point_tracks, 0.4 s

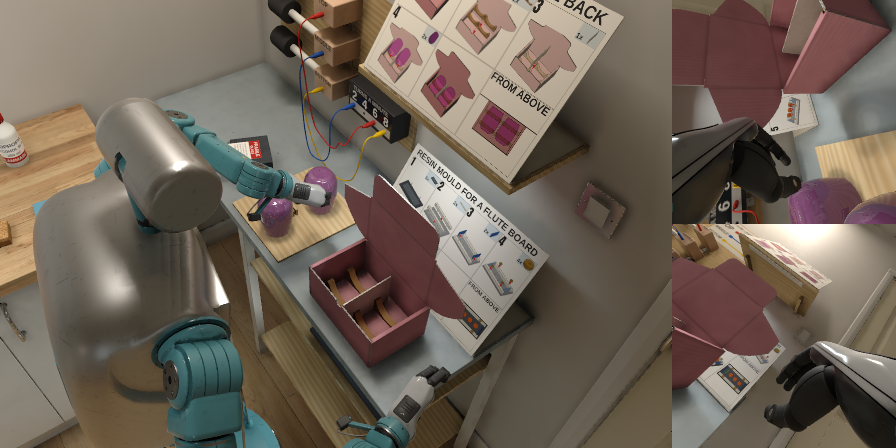R 187 314 1158, 52 2 86, 46 -85 -26, 32, tips 15 23 124, 21 70 125, 4 70 125. L -48 -64 1481, 16 -1 99, -97 -19 16, 10, tips 15 -29 124, 16 -64 126, 7 -44 74. Base. Camera 1204, 2 -67 -74
0: (405.5, 398.9, 1.055)
1: (424.4, 395.2, 1.164)
2: (437.9, 374.2, 1.151)
3: (0.015, 0.023, 0.124)
4: (0.021, 0.070, 0.125)
5: (0.004, 0.070, 0.125)
10: (305.4, 195.4, 1.362)
11: (309.8, 196.0, 1.483)
12: (321.3, 198.2, 1.478)
13: (0.015, -0.029, 0.124)
14: (0.016, -0.064, 0.126)
15: (0.007, -0.044, 0.074)
base: (0.000, 0.000, 0.000)

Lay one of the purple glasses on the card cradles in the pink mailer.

0: (405.6, 398.9, 1.055)
1: (424.5, 395.3, 1.164)
2: (438.1, 374.3, 1.151)
4: (0.021, 0.070, 0.126)
10: (311.2, 185.5, 1.384)
11: (310.5, 181.2, 1.503)
12: (322.2, 182.2, 1.502)
14: (0.015, -0.064, 0.125)
